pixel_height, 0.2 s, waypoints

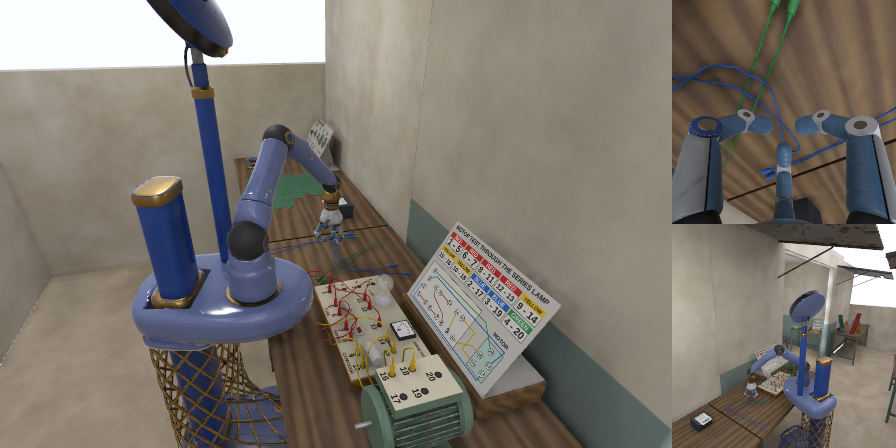R -15 808 1335, -1 100 -1, -73 0 69, 28, tips 0 -22 133, 19 11 133, -19 11 132. Base. Camera 909, 0 48 88, 100 -1 0

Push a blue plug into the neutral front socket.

R341243076500505499501t500500500i500500500m500500500
